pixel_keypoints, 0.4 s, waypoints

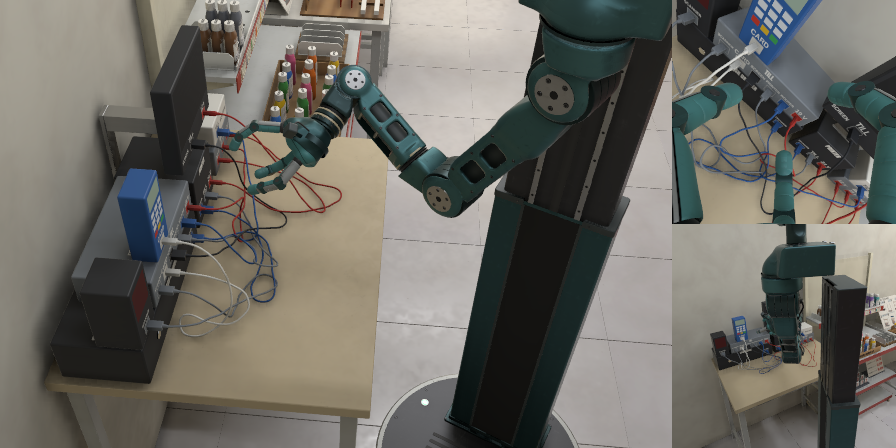R -158 -102 1450, -87 43 22, -20 -74 64, 85, tips 0 -49 152, 44 26 152, -44 26 152. Base. Camera 1220, 1 -72 -69

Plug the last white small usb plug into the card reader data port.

R490352514436417502429363510t500497500i501500500m499500500 B500500500
